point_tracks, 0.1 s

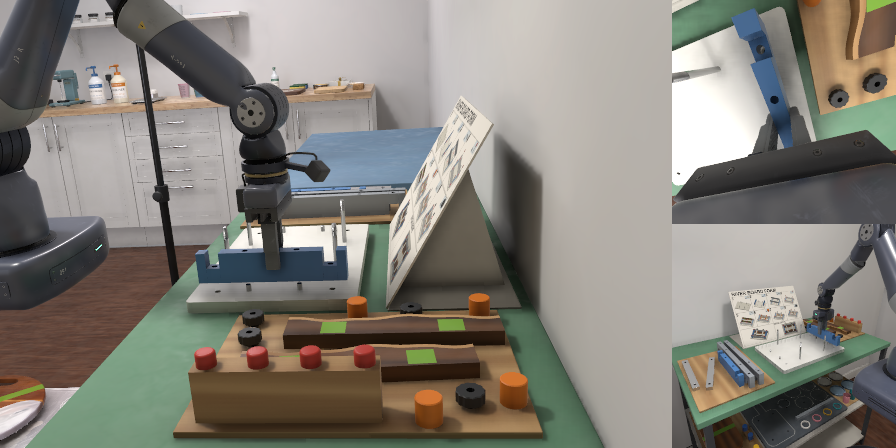R -93 52 927, 7 96 28, -11 29 -95, 20. Base. Camera 379, -7 -96 -28
0: (266.1, 179.9, 0.893)
1: (276.5, 252.8, 0.945)
2: (271.2, 261.7, 0.908)
base: (0.000, 0.000, 0.000)

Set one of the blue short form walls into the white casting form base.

0: (265.8, 181.0, 0.894)
1: (275.1, 255.8, 0.937)
2: (272.4, 260.3, 0.918)
